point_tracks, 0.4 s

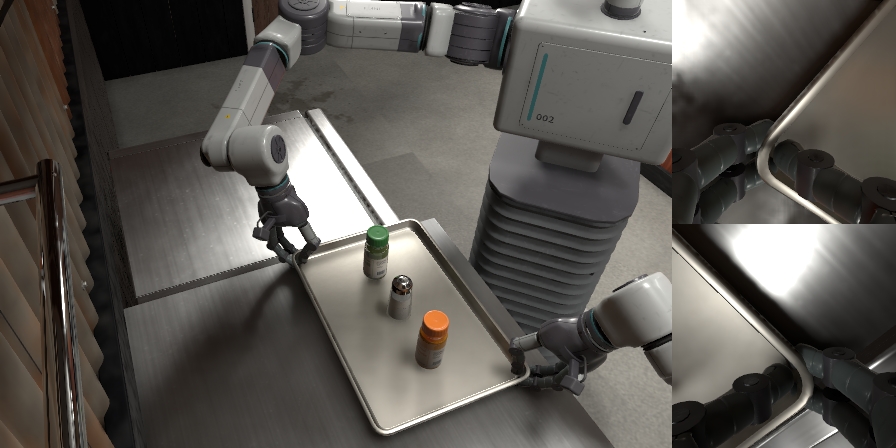R -65 62 1048, 25 77 59, -89 -6 45, 0, tips 0 -3 142, 12 11 145, -12 11 145. L 285 225 875, -43 52 74, -81 -58 -7, 0, tips 0 3 142, 12 -11 146, -12 -11 145. Camera 1700, 0 -72 -69
0: (280.1, 205.2, 0.978)
1: (304.6, 256.7, 1.044)
2: (295.3, 255.7, 1.053)
3: (0.000, -0.003, 0.142)
4: (0.012, 0.011, 0.145)
5: (-0.012, 0.011, 0.145)
10: (576.9, 340.4, 0.786)
11: (513.9, 365.0, 0.874)
12: (524.2, 372.2, 0.875)
13: (0.000, 0.003, 0.142)
14: (0.012, -0.011, 0.146)
15: (-0.012, -0.011, 0.145)

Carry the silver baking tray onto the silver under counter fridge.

0: (279.3, 196.4, 0.965)
1: (303.6, 249.2, 1.031)
2: (294.0, 248.2, 1.040)
3: (0.000, 0.016, 0.131)
4: (0.012, -0.009, 0.135)
5: (-0.012, -0.010, 0.135)
10: (583.2, 332.6, 0.771)
11: (518.6, 358.6, 0.859)
12: (529.0, 366.0, 0.860)
13: (0.000, -0.018, 0.129)
14: (0.012, 0.010, 0.136)
15: (-0.012, 0.009, 0.135)
